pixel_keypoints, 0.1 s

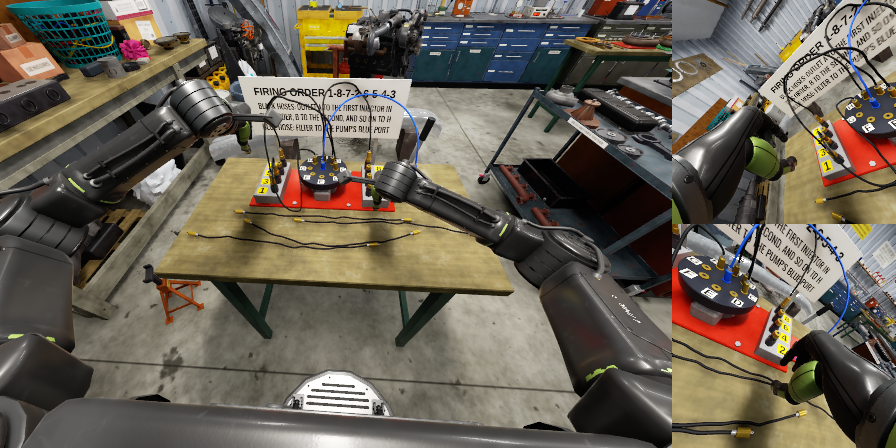R 117 -66 648, 0 53 85, 19 -83 52, 14, tips 15 26 124, 15 68 125, 6 44 74, -10 40 66, -22 39 60. L -221 -206 562, -14 34 93, 5 94 -34, 15, tips 15 -26 124, 15 -68 125, 6 -44 74, -10 -41 66, -21 -39 59. Base. Head 3 49. Camera 572, 0 -65 -76

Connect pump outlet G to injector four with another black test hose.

R548424527547474518547461518t500499500i500501500m500500500r500501500l500500500 L399348583404409558406389563t500500499i500500500m500500500r500500499l501500500 B500500500 E499500
